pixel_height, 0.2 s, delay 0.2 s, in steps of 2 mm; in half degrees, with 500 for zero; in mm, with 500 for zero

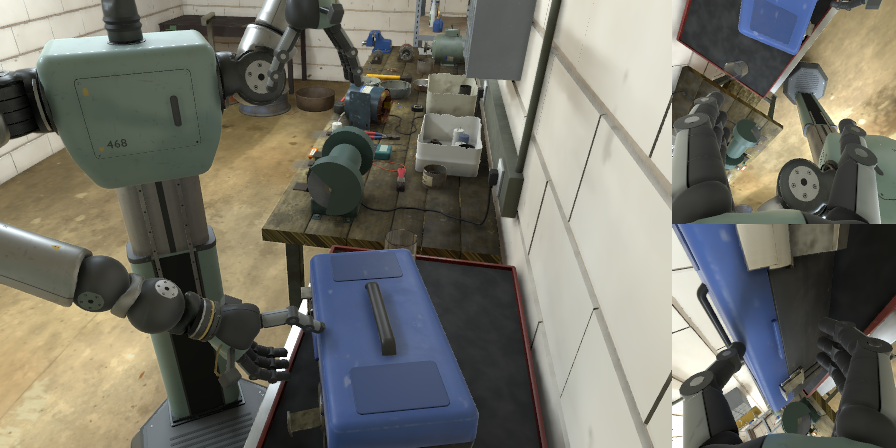R -66 585 559, 79 57 22, -58 81 1, 84, tips 0 -55 144, 23 47 147, 0 47 147, -23 47 147. L -38 232 845, 0 100 0, -93 0 -37, 126, tips 0 76 145, 23 -74 147, 0 -74 147, -23 -74 147. Camera 1687, 0 53 85, 100 0 0

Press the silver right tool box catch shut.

R299373529497498475487t500513501i500500499m500500500r500500500 L314078728
